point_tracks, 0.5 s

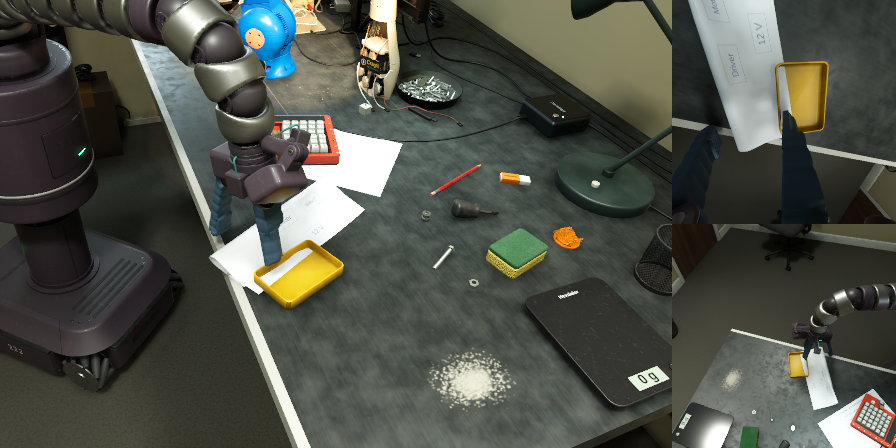R -107 49 964, 8 83 56, 79 28 -54, 106. Camera 713, 8 -76 -65
0: (258.1, 190.0, 0.897)
1: (242.1, 241.4, 0.997)
2: (298.7, 265.5, 0.930)

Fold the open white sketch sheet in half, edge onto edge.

0: (258.6, 201.0, 0.908)
1: (243.4, 249.9, 1.010)
2: (296.5, 277.2, 0.937)
